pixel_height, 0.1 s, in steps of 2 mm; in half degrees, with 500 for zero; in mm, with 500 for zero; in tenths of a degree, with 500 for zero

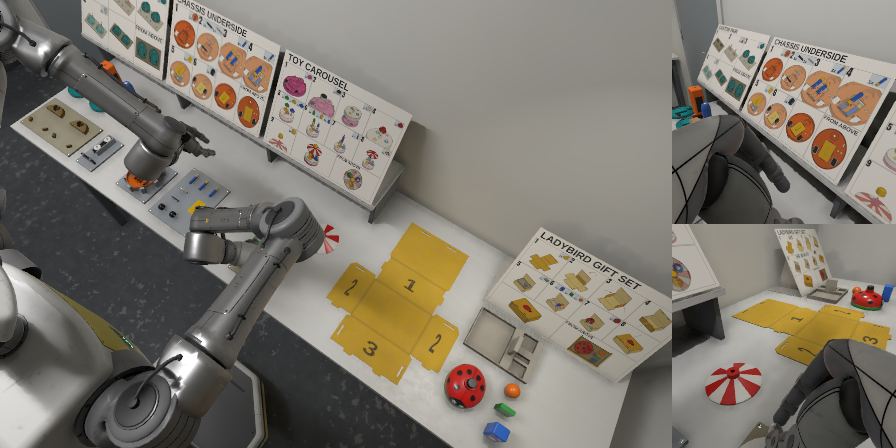R -154 1104 513, 17 84 51, 94 0 -33, 0, tips 17 38 134, 18 61 135, 7 48 70, -11 46 62. L -303 873 702, 54 79 30, 49 0 -87, 15, tips 15 -29 134, 16 -73 135, 7 -47 80, -11 -43 71. Base. Camera 2015, 4 88 48, 100 -4 0

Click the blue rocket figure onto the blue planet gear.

R266248454500500500499t501506499i501494498m500500500r500500500 L207145571500500500499t500500500i500500500m500500500r500500500 B500500500
